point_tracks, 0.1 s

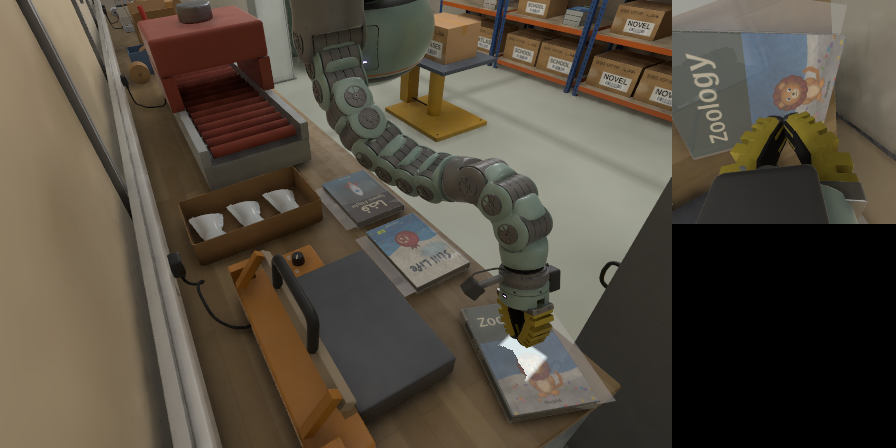R 305 177 624, 16 93 31, 29 26 -92, 0. Camera 630, -7 -76 -64
0: (522.3, 265.5, 0.586)
1: (518.6, 329.0, 0.633)
2: (527.8, 335.4, 0.615)

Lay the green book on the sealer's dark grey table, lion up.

0: (521.1, 269.0, 0.591)
1: (517.6, 331.8, 0.638)
2: (526.6, 338.2, 0.620)
